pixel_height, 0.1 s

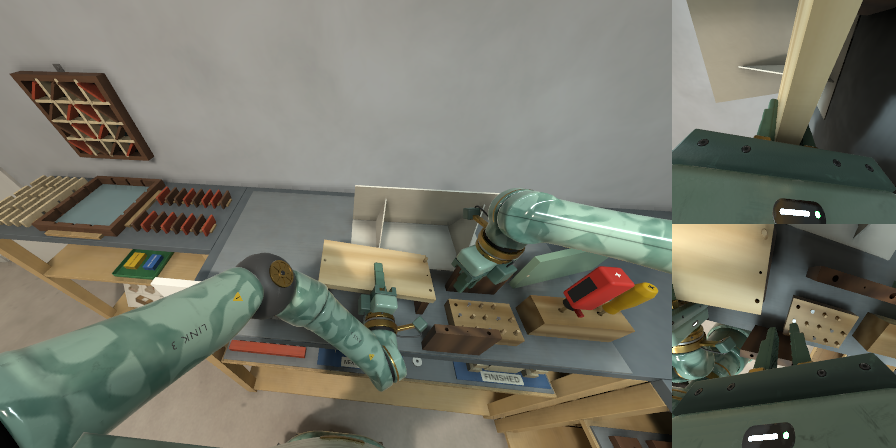R 279 464 271, -4 100 1, 92 4 39, 17. L 103 518 340, 7 0 100, -15 99 1, 18. Base. Head 5 46. Camera 625, 0 72 70, 100 0 0

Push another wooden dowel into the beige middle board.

R469297144499529497500 L376270108500500500482 B500500500
